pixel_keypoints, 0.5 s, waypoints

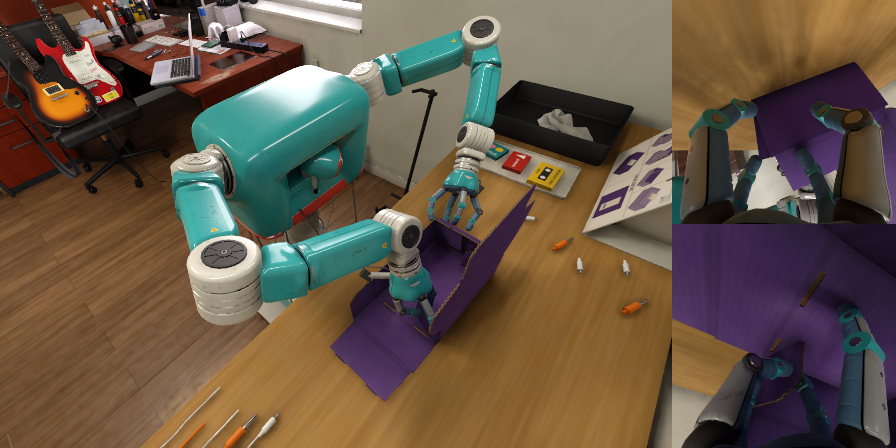R 170 187 677, 30 82 49, 88 -44 19, 0, tips 0 4 114, 74 0 122, 0 13 121, -47 0 124. L 285 -6 809, -27 96 1, 96 27 -8, 77, tips 0 45 123, 44 0 123, 0 -46 123, -29 0 120. Base. Camera 672, -6 -68 -73

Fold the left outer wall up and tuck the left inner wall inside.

R568574527575642519583635520t500509492i501500500m500481490r505500500 L627429494632506495596491494t500500500i500500500m500503501r465500504 B500500500
